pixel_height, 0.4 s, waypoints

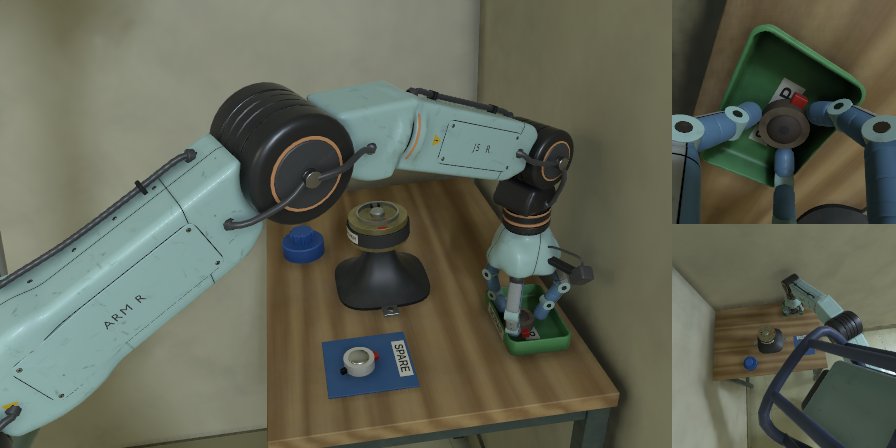R 215 560 683, 2 100 2, -100 2 -7, 43, tips 0 -29 146, 26 15 146, -26 15 147. Base. Camera 584, -4 50 87, 100 8 0

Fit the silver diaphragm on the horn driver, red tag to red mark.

R512287073506524494501t500500500i500500500m500500500 B500500500
